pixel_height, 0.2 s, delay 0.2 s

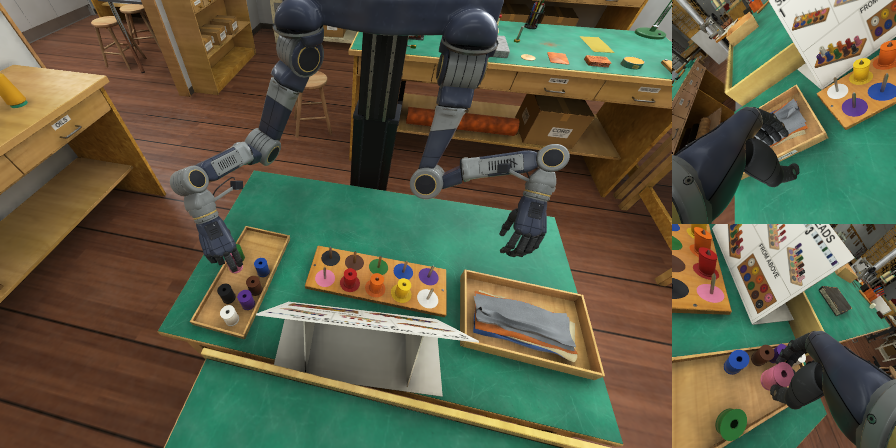R -282 717 466, 0 100 -1, 53 -1 -85, 31, tips 15 21 124, 24 67 126, 6 68 125, -10 42 57, -22 42 52. L 469 684 506, -12 99 2, 22 0 98, 47, tips 15 -16 124, 21 -78 125, 4 -78 125, -13 -78 122, -28 -80 109. Base. Camera 836, 0 77 64, 100 0 0

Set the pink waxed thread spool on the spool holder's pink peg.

R257254141500504500485t502512498i499493498m500497499r500501499l500500500 L504240152500500500499t500500500i500500500r500500500l500500500 B500500500
